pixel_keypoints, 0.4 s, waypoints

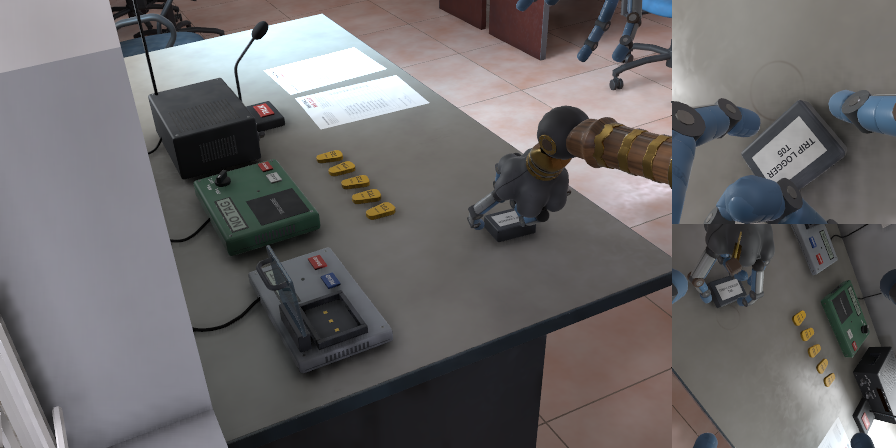R 426 -358 1364, -60 79 13, -62 -56 56, 195, tips 0 -110 179, 109 0 179, 0 109 179, -109 0 179. L 327 -17 1403, -9 43 90, 95 -23 20, 105, tips 0 62 179, 40 0 179, 0 -62 179, 26 0 114. Camera 830, -8 -83 -56

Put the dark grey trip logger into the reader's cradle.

R774132500780243500687170500 L693444502703477502641501502t500500500i500500500m500500500r499500500
